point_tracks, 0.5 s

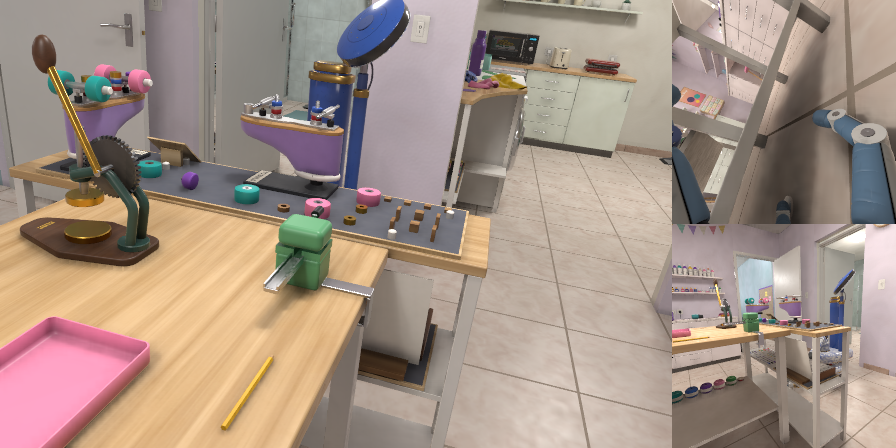R -476 488 1798, -91 18 -38, 3 93 37, 142, tips 0 -109 127, 39 22 146, -96 54 129. Base. Camera 1246, 10 -92 -39
0: (228.4, 358.4, 1.844)
1: (190.1, 347.9, 1.768)
2: (196.4, 388.0, 1.828)
3: (0.000, -0.109, 0.127)
4: (0.039, 0.022, 0.146)
5: (-0.096, 0.054, 0.129)
base: (0.000, 0.000, 0.000)

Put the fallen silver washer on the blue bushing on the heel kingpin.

0: (229.5, 357.9, 1.847)
1: (191.3, 347.2, 1.773)
2: (197.3, 387.0, 1.833)
3: (0.000, -0.109, 0.126)
4: (0.039, 0.023, 0.146)
5: (-0.096, 0.055, 0.128)
